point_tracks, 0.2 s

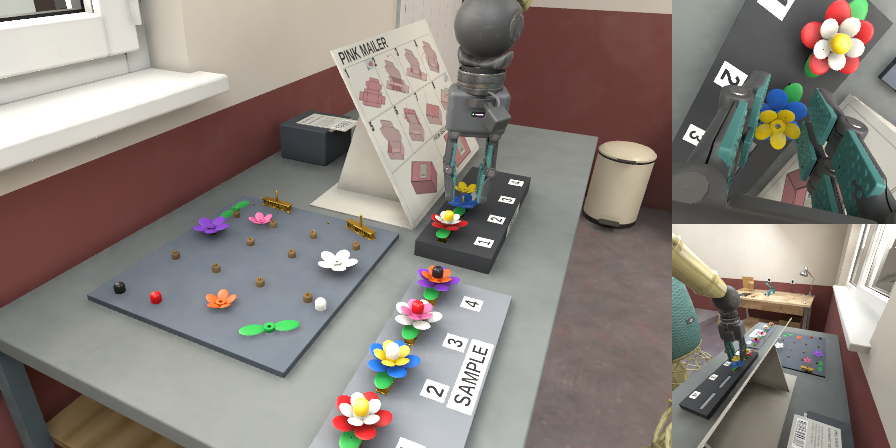R 199 -60 791, -1 88 47, -99 -8 14, 34. Base. Camera 404, 1 -88 -48
0: (475.9, 106.2, 0.734)
1: (483.4, 185.2, 0.787)
2: (447.2, 182.6, 0.795)
base: (0.000, 0.000, 0.000)

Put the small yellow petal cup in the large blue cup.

0: (475.1, 107.8, 0.739)
1: (482.1, 186.1, 0.792)
2: (447.1, 183.6, 0.800)
